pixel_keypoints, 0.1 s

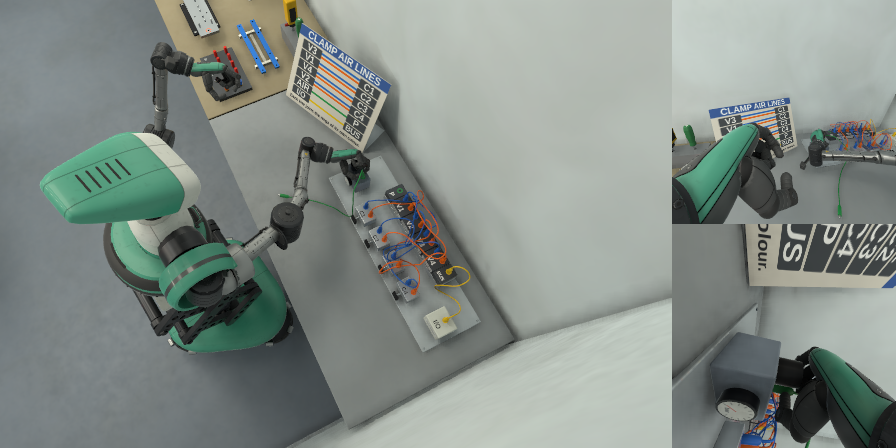R 99 -166 1506, 60 79 10, 79 -61 3, 1, tips 15 35 106, 19 56 108, 7 46 62, -11 44 55, -22 42 50. L -324 -397 1339, 48 74 47, -84 54 0, 12, tips 17 -28 106, 17 -67 108, 7 -44 74, -10 -40 66, -21 -39 59. Base. Camera 1425, 0 -37 -93

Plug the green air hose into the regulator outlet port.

R507388506526431506529428506t506521487i505480486m500500501r500500500l501500500 L373255500393311500399305500t500500500i500500500m500500500r500500500l501499500 B500500500
